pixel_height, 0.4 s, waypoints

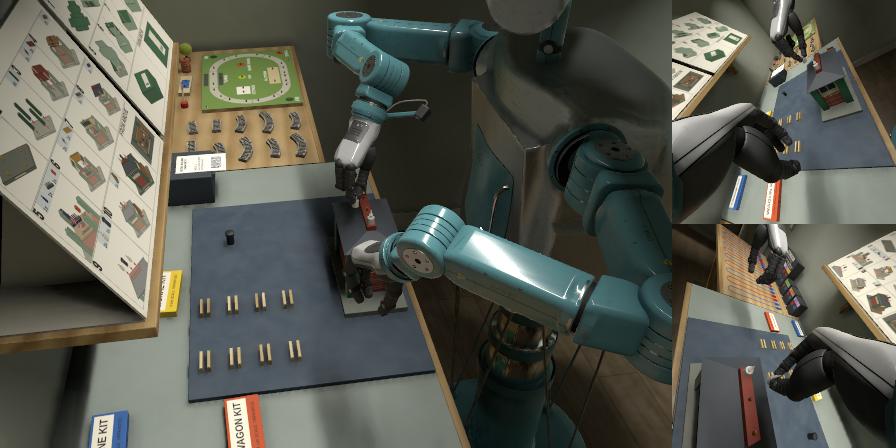R 28 700 1032, -3 100 -4, -58 -5 -81, 0, tips 16 36 124, 17 54 125, 7 45 63. L 53 703 759, -3 100 5, 63 6 -78, 25, tips 15 -27 124, 21 -67 126, 4 -67 125. Base. Camera 915, 0 60 80, 100 1 0

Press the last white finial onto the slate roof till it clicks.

R361184200500474500500t502510497i501491496m500500500 L373299212500500500501t500500500i500500500m500500500 B500500500
